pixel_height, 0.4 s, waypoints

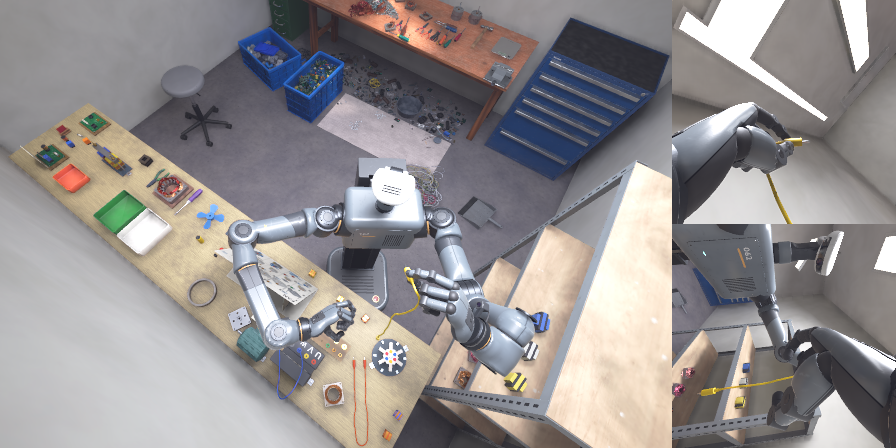R 65 978 129, 77 58 -27, 55 -40 73, 31, tips 17 14 109, 27 79 110, 6 44 75, -13 40 67. L 163 603 154, -90 18 39, 9 96 -26, 0, tips 26 -53 118, 26 -74 125, 6 -40 65, -13 -37 59. Base. Camera 1517, 2 90 43, 100 -2 0

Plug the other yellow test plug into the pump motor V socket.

R356328427461509526501t500500500i500500499m500500499r500500500 L410285915t503478484i498525493m500500500r500500500 B500500500
